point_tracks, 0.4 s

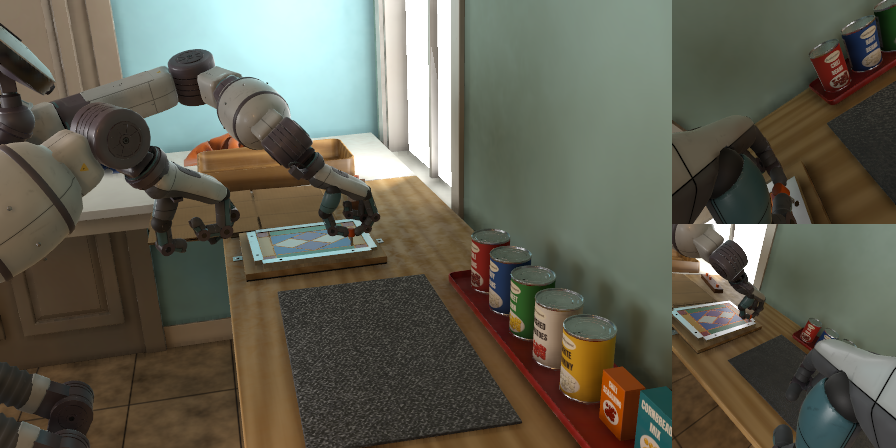R -217 38 1127, -2 87 49, 86 -24 46, 18, tips 24 31 134, 25 86 135, 9 54 92. L 37 25 1565, 10 93 36, -98 16 -14, 3, tips 24 -39 132, 27 -70 135, 9 -55 78. Camera 641, -6 -93 -35
0: (191.8, 178.8, 1.068)
1: (185.8, 250.3, 1.118)
2: (208.8, 244.2, 1.136)
3: (0.024, 0.031, 0.134)
4: (0.025, 0.086, 0.135)
5: (0.009, 0.054, 0.092)
10: (346.8, 182.4, 1.522)
11: (347.0, 235.1, 1.563)
12: (357.1, 233.4, 1.566)
13: (0.024, -0.039, 0.132)
14: (0.027, -0.070, 0.135)
15: (0.009, -0.055, 0.078)

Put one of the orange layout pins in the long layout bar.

0: (191.3, 178.9, 1.067)
1: (185.3, 250.4, 1.117)
2: (208.6, 244.2, 1.135)
5: (0.009, 0.054, 0.093)
10: (346.6, 184.1, 1.523)
11: (347.5, 236.6, 1.565)
12: (356.4, 235.1, 1.567)
13: (0.025, -0.046, 0.130)
14: (0.028, -0.061, 0.131)
